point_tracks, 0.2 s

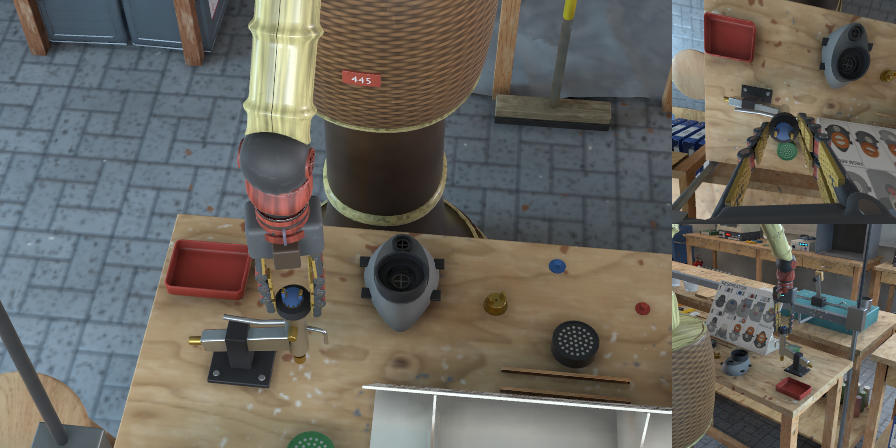R -57 95 1469, 4 61 79, 100 -9 3, 44. Camera 1405, -4 -61 -79
0: (285.2, 241.2, 1.374)
1: (267.2, 298.1, 1.468)
2: (316.1, 293.5, 1.470)

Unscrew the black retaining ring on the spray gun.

0: (284.9, 241.0, 1.374)
1: (273.6, 305.4, 1.461)
2: (309.5, 284.6, 1.478)
